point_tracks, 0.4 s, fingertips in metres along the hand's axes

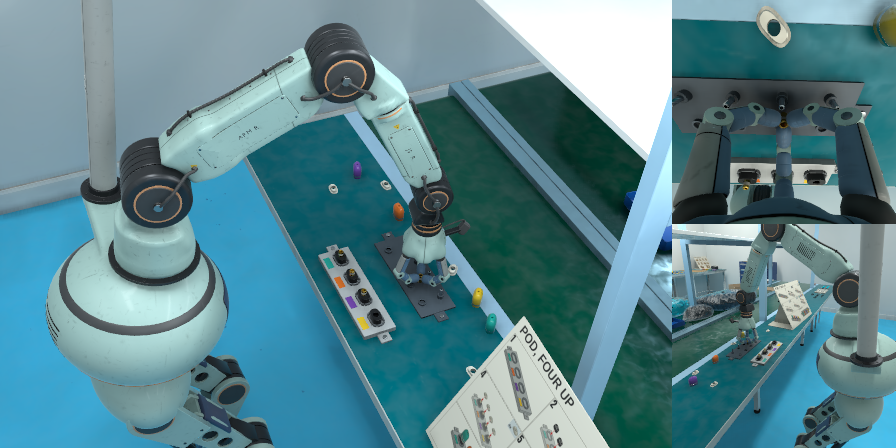R 176 115 1818, -1 72 69, -10 69 -72, 8, tips 0 -12 132, 10 6 132, -10 6 132. Base. Camera 1348, 1 -73 -69
0: (424.2, 237.0, 1.735)
1: (419.6, 273.1, 1.828)
2: (419.2, 282.8, 1.808)
3 thumb: (0.000, -0.012, 0.132)
4 index: (0.010, 0.006, 0.132)
5 middle: (-0.010, 0.006, 0.132)
base: (0.000, 0.000, 0.000)

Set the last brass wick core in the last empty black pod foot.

0: (417.2, 232.7, 1.700)
1: (412.8, 270.2, 1.792)
2: (412.4, 279.1, 1.774)
4 index: (0.009, 0.005, 0.131)
5 middle: (-0.008, 0.005, 0.131)
